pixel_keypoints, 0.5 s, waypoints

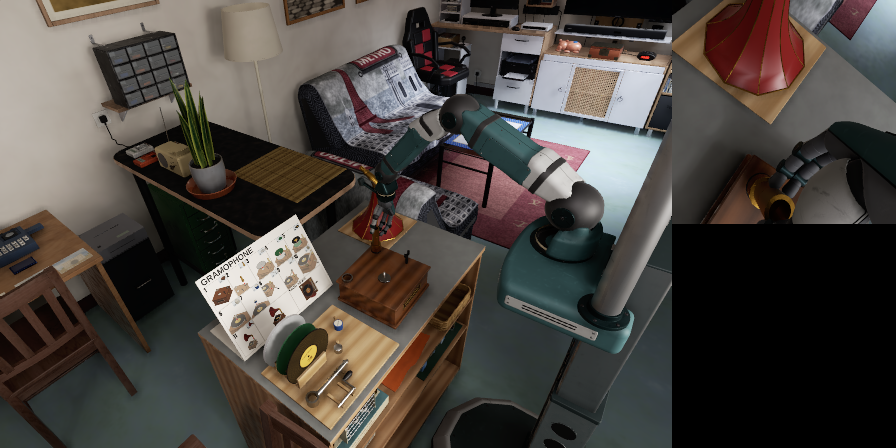R 144 25 1463, -38 91 17, 61 10 78, 30, tips 15 23 124, 23 66 125, 6 70 125. Base. Camera 1107, -7 -79 -60

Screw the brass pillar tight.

R559480459535505510543514487t502518496i499493498m500488495 B500500500
